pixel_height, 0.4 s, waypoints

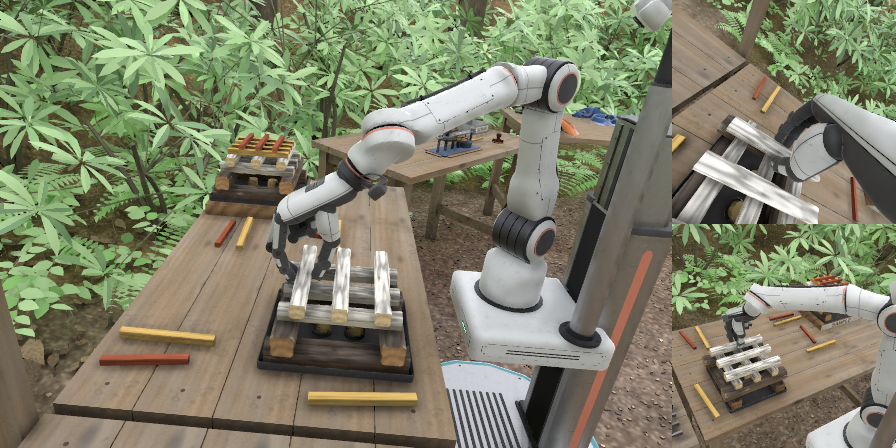R -32 457 769, 1 100 0, -100 1 6, 26, tips 21 42 177, 34 89 178, 9 89 178, -14 61 79, -31 60 72. Base. Camera 600, 3 42 91, 100 -6 0

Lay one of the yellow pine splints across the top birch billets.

R296241181500500500508t500497500i500505500m500505500r500496509l501497509
